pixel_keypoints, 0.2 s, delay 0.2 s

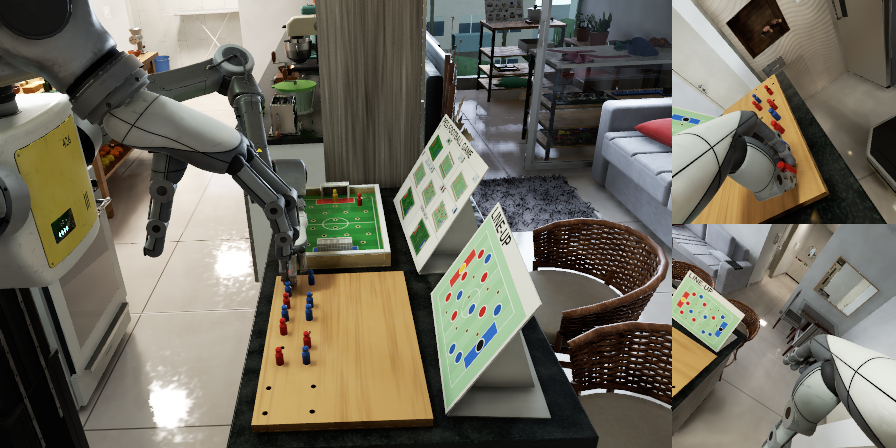R -109 13 533, 4 89 45, 100 -4 -2, 104, tips 9 -10 133, 25 112 135, 7 113 135, -11 113 131. L -106 121 1301, 4 89 45, -10 -44 89, 8, tips 16 -37 134, 26 -60 135, 7 -61 135, -11 -43 70. Base. Camera 730, -5 -89 -45

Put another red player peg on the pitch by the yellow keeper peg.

R364333500 L449481492453548489453556495t501493498i499504499m499504499r500500496 B500500500
